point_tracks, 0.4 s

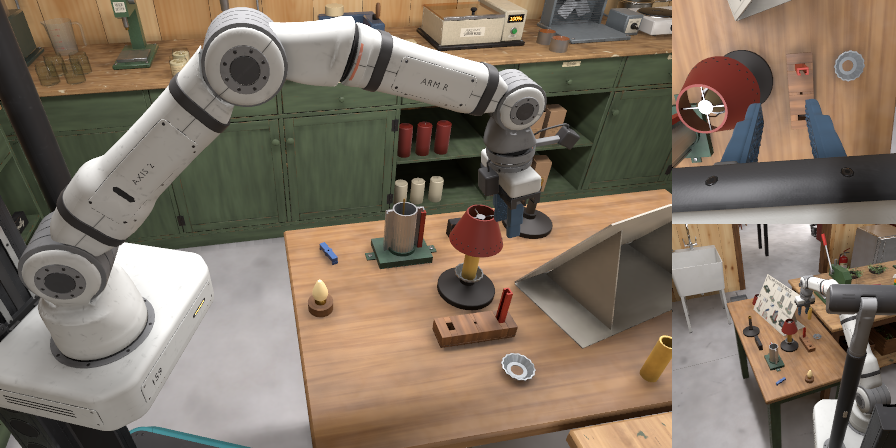R 290 -4 813, 18 76 62, 18 59 -78, 36. Base. Camera 735, -1 -80 -60
0: (508.7, 161.2, 0.739)
1: (498.5, 211.4, 0.835)
2: (513.6, 231.0, 0.791)
base: (0.000, 0.000, 0.000)

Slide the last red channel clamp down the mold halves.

0: (527.4, 217.5, 0.782)
1: (505.0, 261.3, 0.877)
2: (519.8, 282.5, 0.833)
base: (0.000, 0.000, 0.001)
